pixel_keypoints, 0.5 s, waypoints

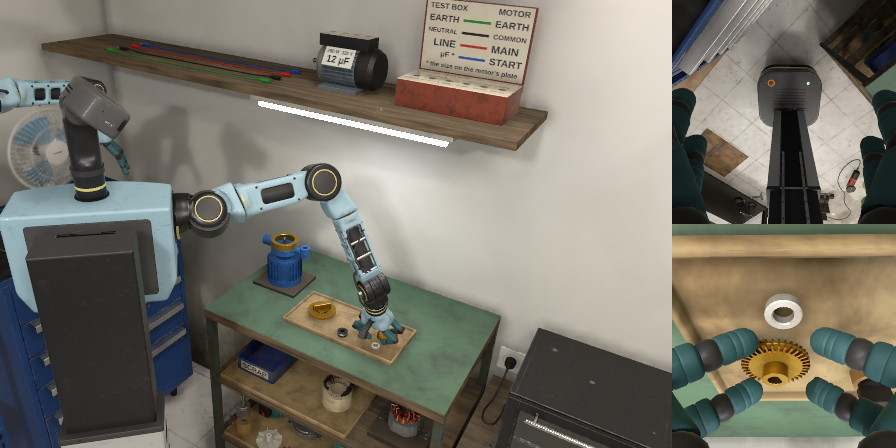R 123 320 1598, 12 72 68, -86 -27 44, 28, tips 19 -22 109, 19 22 109, -19 22 109, -19 -22 109. L -659 -154 1587, -4 89 46, 97 -7 23, 112, tips 19 66 131, 19 -66 131, -19 -66 131, -19 66 131. Base. Camera 1038, 4 -89 -46

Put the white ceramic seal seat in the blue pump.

R538639507549681506534672507t500501500i500500500m500500500r500500500 L259355500291415500241418500 B500500500
